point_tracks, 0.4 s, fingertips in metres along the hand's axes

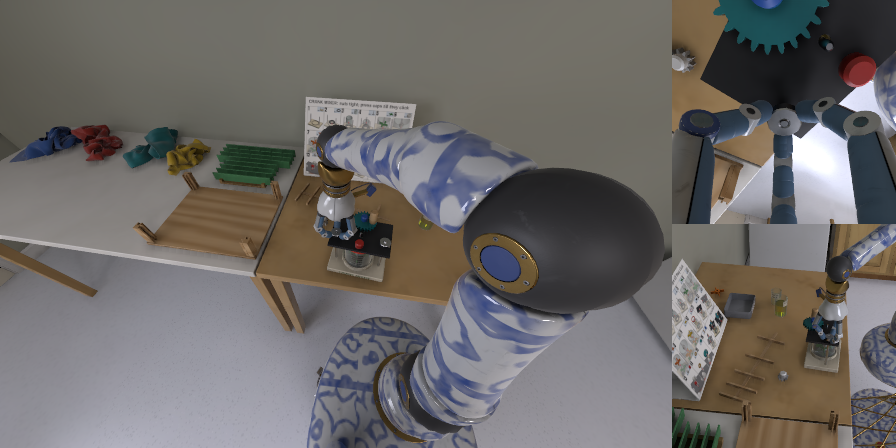R 1 19 601, 0 64 77, -11 77 -63, 23, tips 0 -20 146, 17 10 146, -17 9 146. Base. Camera 624, 0 -63 -77
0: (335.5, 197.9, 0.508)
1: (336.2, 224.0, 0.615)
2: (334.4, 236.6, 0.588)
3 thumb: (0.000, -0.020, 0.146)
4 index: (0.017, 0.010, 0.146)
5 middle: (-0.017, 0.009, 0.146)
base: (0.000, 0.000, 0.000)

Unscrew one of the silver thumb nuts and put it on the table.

0: (335.9, 197.8, 0.506)
1: (333.6, 223.9, 0.612)
2: (337.7, 236.4, 0.586)
3 thumb: (0.000, -0.021, 0.146)
4 index: (0.018, 0.010, 0.146)
5 middle: (-0.018, 0.009, 0.146)
